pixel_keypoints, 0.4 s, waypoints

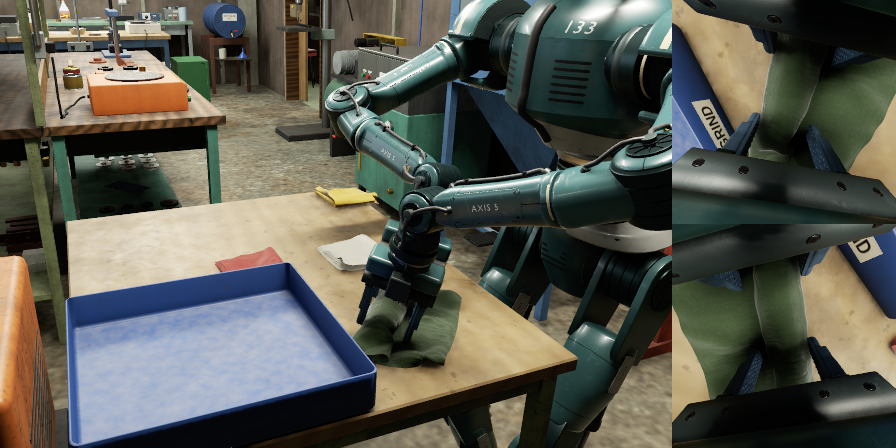R 103 123 1031, -28 90 33, -94 -33 11, 64. L 77 155 947, -24 84 49, 93 34 -13, 65. Base. Camera 518, 2 -93 -37

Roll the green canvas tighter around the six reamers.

R582514501584622502534595502 L571557500575664500522634501 B500500500
